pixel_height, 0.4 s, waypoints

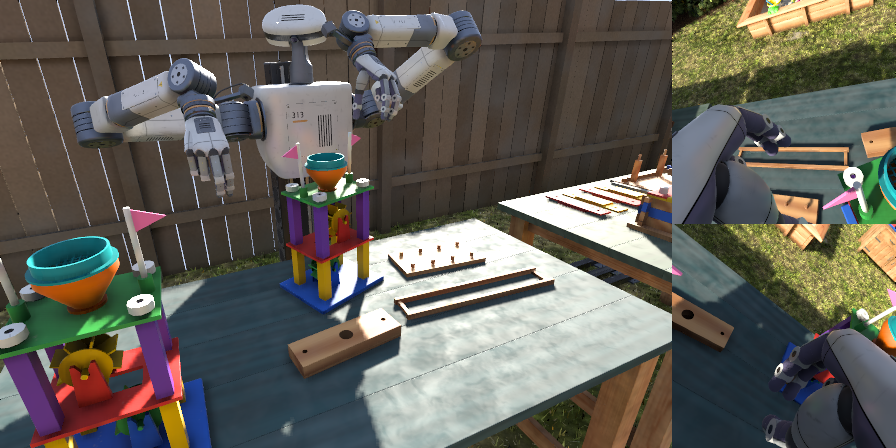R -233 227 730, 0 100 0, 39 0 -92, 21, tips 15 29 124, 24 64 126, 6 65 125, -10 40 66, -21 39 59. L 78 122 925, -16 96 -22, -73 4 68, 73, tips 15 -2 125, 24 -90 127, 6 -90 126, -10 -40 62, -22 -40 56. Base. Camera 529, -1 40 92, 100 4 0

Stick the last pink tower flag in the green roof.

R223186302500500500501t500500500i500500500m500500500r500500500l500500500 L420115394508519489517t500507499i500491499m500491499r500500503l500500503 B500500500
